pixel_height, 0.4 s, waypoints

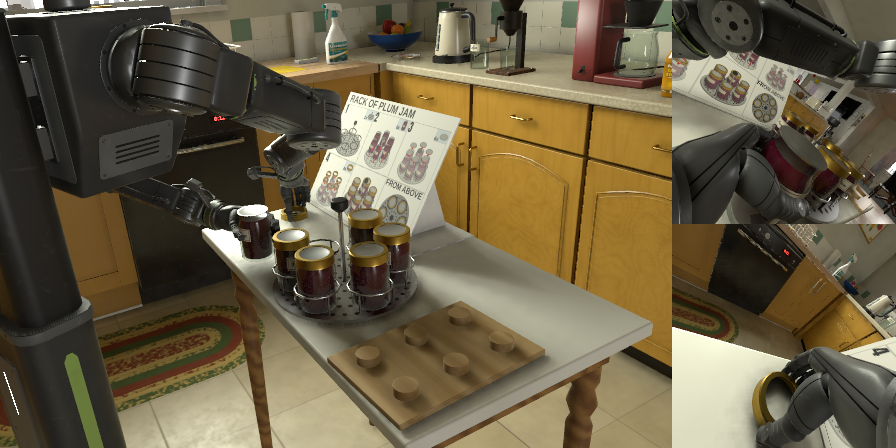R -142 518 1327, 1 100 0, 6 0 100, 65, tips 13 1 104, 18 77 105, 3 78 105, -11 79 102, -24 82 89. L -186 455 1063, 40 18 -90, -91 2 -41, 54, tips 12 -4 104, 17 -70 105, 3 -71 105, -12 -73 102, -24 -75 91. Base. Camera 532, -3 39 92, 100 7 0

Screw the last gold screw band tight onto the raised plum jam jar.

R291210014500501501483t500513500i499494500m500496500r500492500l501492503 L257231077500500500485t502457490i499526494m500514496r501508499l502503501 B500500500
